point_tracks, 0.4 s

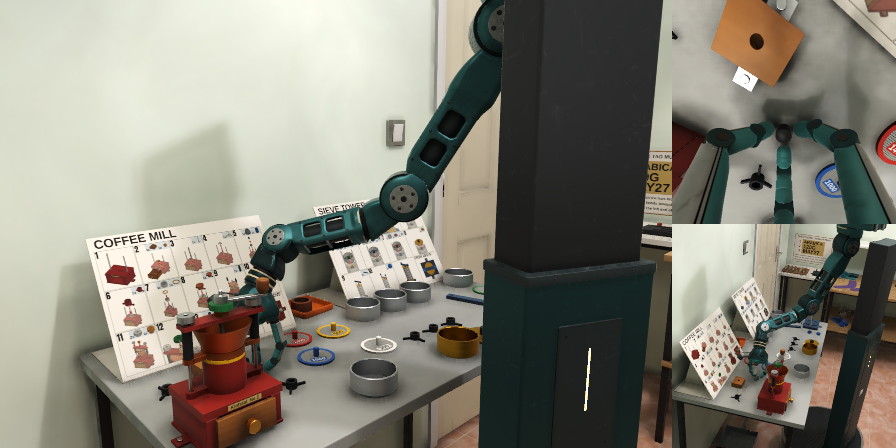R -157 277 1056, 2 98 18, 72 -14 68, 28, tips 0 -22 153, 19 11 153, -19 11 152. Base. Camera 481, -2 -98 -18
0: (254.1, 303.8, 1.034)
1: (246.9, 364.7, 1.040)
2: (266.3, 357.2, 1.072)
3: (0.000, -0.022, 0.153)
4: (0.019, 0.011, 0.153)
5: (-0.019, 0.011, 0.152)
base: (0.000, 0.000, 0.000)

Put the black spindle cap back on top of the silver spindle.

0: (254.1, 305.2, 1.035)
1: (247.1, 365.9, 1.040)
2: (266.0, 358.7, 1.072)
3: (0.000, -0.020, 0.153)
4: (0.016, 0.010, 0.153)
5: (-0.017, 0.009, 0.152)
